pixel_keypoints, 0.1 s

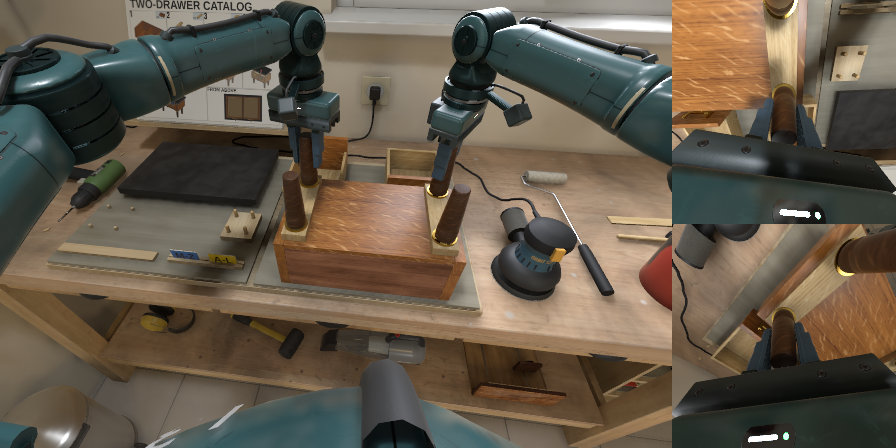R 194 -101 563, 0 70 71, -62 56 -55, 29. L -53 -124 584, 0 71 71, -92 -27 27, 30. Base. Head 8 45. Camera 540, 0 -71 -71

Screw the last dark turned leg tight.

R625320502613404511599430491 L466306504455397506487407500 E501500
